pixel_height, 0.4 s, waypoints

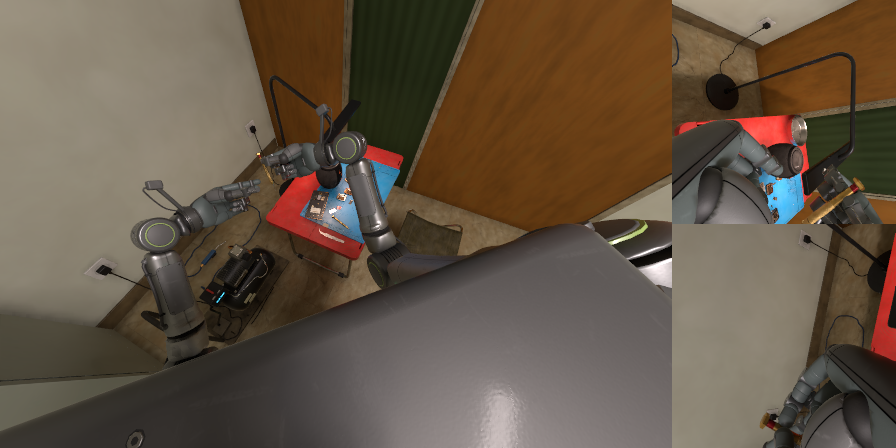R -203 428 451, -92 0 -39, -30 64 70, 0, tips 21 45 128, 23 64 130, 8 54 75, -12 52 67, -26 49 61. L -222 469 408, 92 -2 40, 30 -60 -74, 72, tips 18 7 148, 18 -114 151, 7 -52 89, -12 -48 79, -26 -47 71. Camera 804, 0 85 52, 100 0 0

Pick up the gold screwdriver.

R259162377500500500501t501505498i500493495m500499501r500500500l500500500 L255185336500500500480t500482500i500508499m500501500r500500500l500500500
